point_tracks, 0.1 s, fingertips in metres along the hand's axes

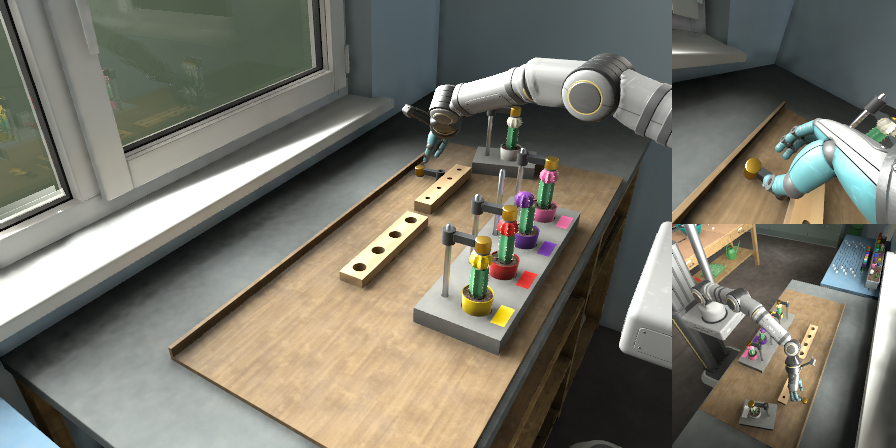R 228 -164 1312, -26 70 67, 57 -45 69, 32, tips 13 17 104, 21 61 105, 5 62 105. Base. Camera 615, -5 -86 -52
0: (450.1, 112.4, 1.232)
1: (425.3, 158.2, 1.294)
2: (434.9, 150.5, 1.330)
3 thumb: (0.013, 0.017, 0.104)
4 index: (0.021, 0.061, 0.105)
5 middle: (0.005, 0.062, 0.105)
base: (0.000, 0.000, 0.000)

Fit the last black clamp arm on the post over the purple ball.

0: (450.1, 116.0, 1.236)
1: (425.8, 160.6, 1.301)
2: (433.9, 154.2, 1.331)
3 thumb: (0.013, 0.022, 0.104)
4 index: (0.020, 0.057, 0.105)
5 middle: (0.005, 0.057, 0.105)
